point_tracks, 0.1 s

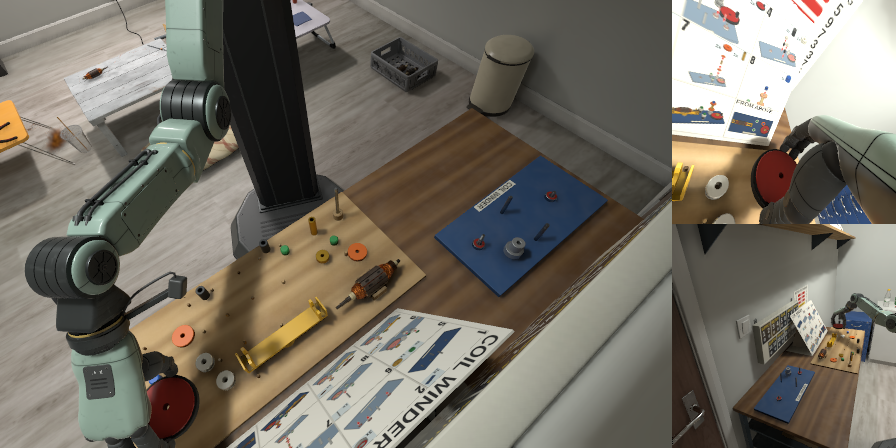R -257 275 545, 5 54 84, 9 83 -55, 84, tips 19 3 149, 31 106 150, 8 106 149, -13 50 72. Base. Camera 673, -5 -54 -84
0: (119.0, 394.6, 0.444)
1: (168.5, 369.9, 0.573)
2: (157.1, 447.1, 0.516)
3: (0.019, 0.003, 0.149)
4: (0.031, 0.106, 0.150)
5: (0.008, 0.106, 0.149)
6: (-0.013, 0.050, 0.072)
base: (0.000, 0.000, 0.000)

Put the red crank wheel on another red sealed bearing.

0: (152.5, 366.3, 0.451)
1: (193.5, 352.2, 0.576)
2: (186.5, 415.7, 0.528)
3: (0.020, 0.030, 0.148)
4: (0.030, 0.091, 0.150)
5: (0.008, 0.093, 0.148)
6: (-0.013, 0.050, 0.069)
